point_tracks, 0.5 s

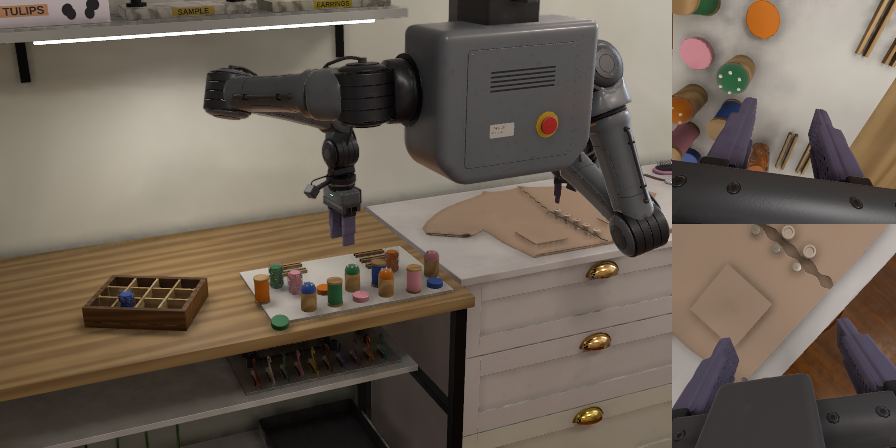R 619 -66 2056, 17 66 73, 95 8 -29, 94. L 15 29 1917, 2 94 34, -48 -29 83, 50. Camera 812, -2 -94 -35
0: (580.7, 163.2, 1.969)
1: (555.1, 195.5, 2.073)
2: (601.7, 198.6, 2.039)
10: (340.3, 187.2, 1.875)
11: (334.3, 231.0, 1.946)
12: (348.5, 240.0, 1.888)

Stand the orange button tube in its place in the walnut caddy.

0: (580.8, 163.1, 1.968)
1: (555.1, 195.3, 2.073)
2: (601.7, 198.6, 2.039)
10: (384.7, 183.3, 1.914)
11: (378.2, 226.1, 1.986)
12: (391.4, 235.2, 1.926)
